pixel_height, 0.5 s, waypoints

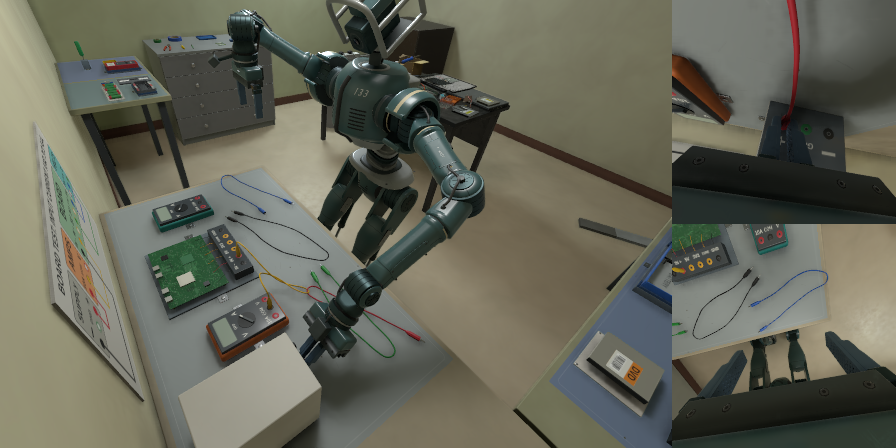R -238 384 960, 0 100 0, -57 0 82, 110. L -31 664 305, -57 71 -41, 59 0 -80, 10. Base. Camera 709, 4 66 75, 100 -6 0

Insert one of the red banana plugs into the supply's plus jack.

R249106325500500500500 L302361046498501502490 B500500500
